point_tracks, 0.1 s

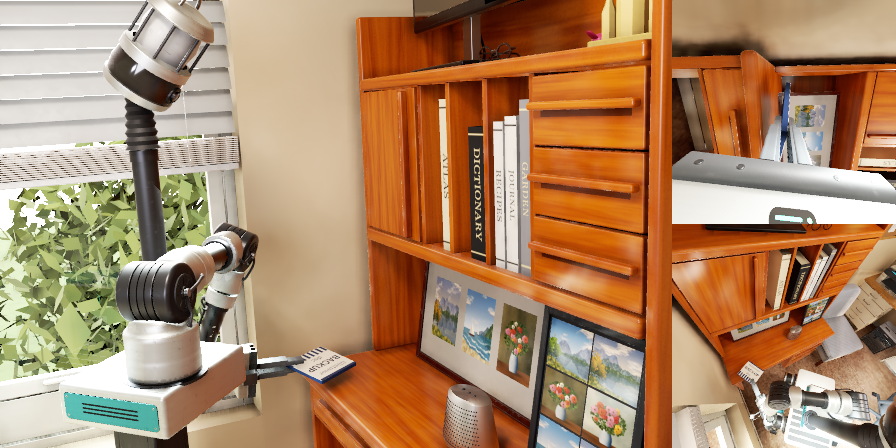R -99 365 1778, 92 -5 38, 7 -96 -29, 11. Camera 707, -6 -98 -17
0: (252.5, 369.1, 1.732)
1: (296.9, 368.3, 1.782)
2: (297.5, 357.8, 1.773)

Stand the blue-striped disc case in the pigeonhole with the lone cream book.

0: (249.9, 354.5, 1.715)
1: (295.3, 358.1, 1.758)
2: (296.9, 349.5, 1.746)
